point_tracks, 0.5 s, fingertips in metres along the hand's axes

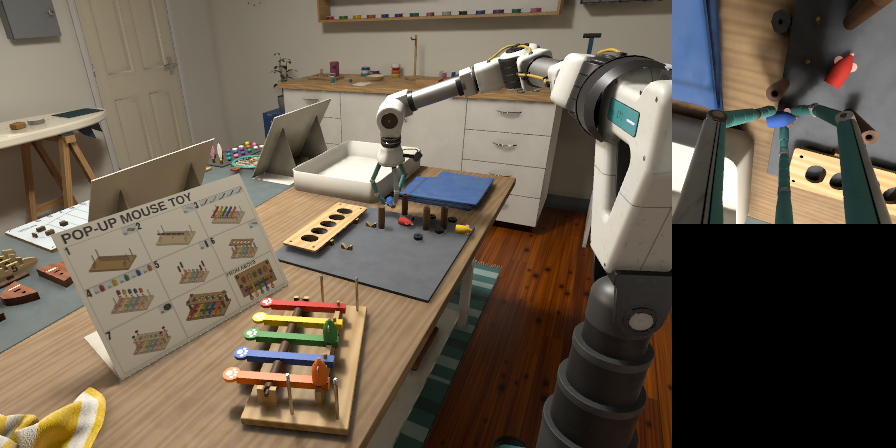R 177 -72 1418, 7 81 58, -75 42 -50, 27, tips 0 -21 199, 17 9 199, -17 10 200. Base. Camera 612, -4 -90 -44
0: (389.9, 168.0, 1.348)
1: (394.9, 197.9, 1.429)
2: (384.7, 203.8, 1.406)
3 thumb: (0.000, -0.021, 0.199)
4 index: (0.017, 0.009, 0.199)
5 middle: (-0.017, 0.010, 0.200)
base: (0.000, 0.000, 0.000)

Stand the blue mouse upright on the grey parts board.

0: (387.2, 149.3, 1.278)
1: (393.8, 187.6, 1.327)
2: (387.0, 190.4, 1.306)
3 thumb: (0.000, -0.017, 0.198)
4 index: (0.013, 0.007, 0.198)
5 middle: (-0.012, 0.007, 0.198)
